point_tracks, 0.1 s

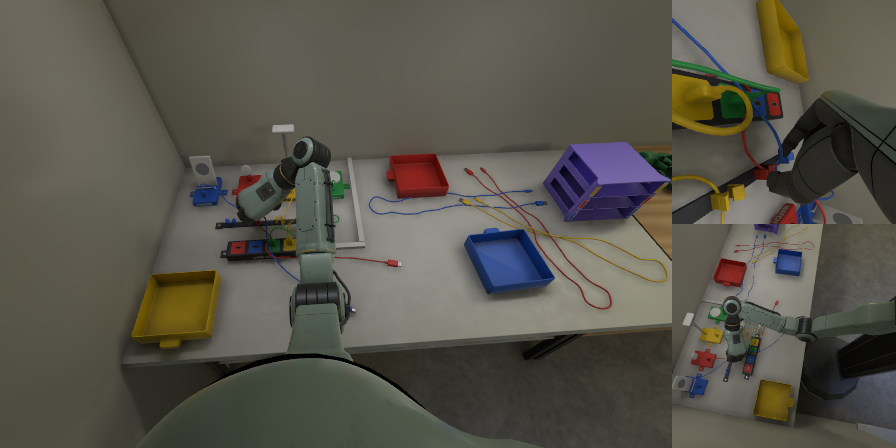R -221 -21 868, -37 25 90, -75 50 -44, 12, tips 20 34 149, 20 78 150, 8 53 90, -13 49 79. Base. Head -17 51. Camera 720, 0 -62 -78
0: (262.0, 201.9, 0.761)
1: (260.1, 212.7, 0.875)
2: (250.2, 218.3, 0.861)
3: (0.020, 0.034, 0.149)
4: (0.020, 0.078, 0.150)
5: (0.008, 0.053, 0.090)
6: (-0.013, 0.049, 0.079)
base: (0.000, 0.000, 0.000)
head: (-0.298, 0.899)

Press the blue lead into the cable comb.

0: (262.2, 202.9, 0.765)
1: (260.3, 213.4, 0.879)
2: (250.6, 218.9, 0.866)
3: (0.020, 0.034, 0.148)
5: (0.008, 0.052, 0.089)
head: (-0.295, 0.898)
